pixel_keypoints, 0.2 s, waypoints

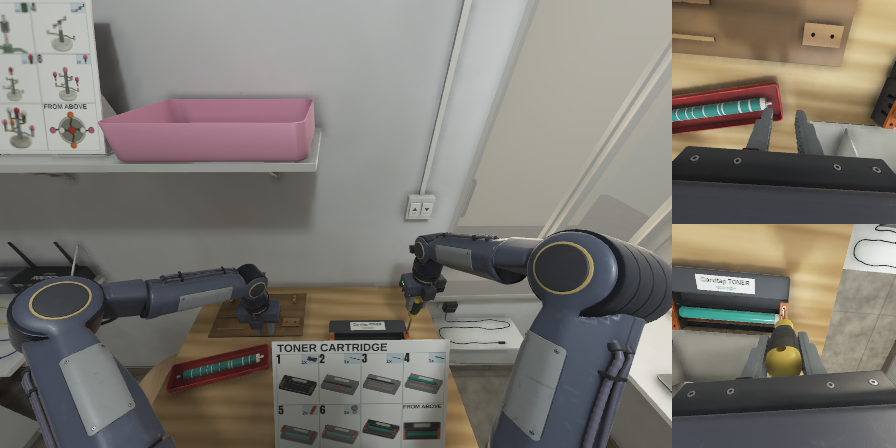R 235 238 712, 0 81 59, 98 -11 14, 32. L -214 323 734, 0 81 59, 100 -1 1, 26. Base. Camera 822, 0 -81 -59

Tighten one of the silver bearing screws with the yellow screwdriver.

R587577502575618510581621493 L422621500 B500500500
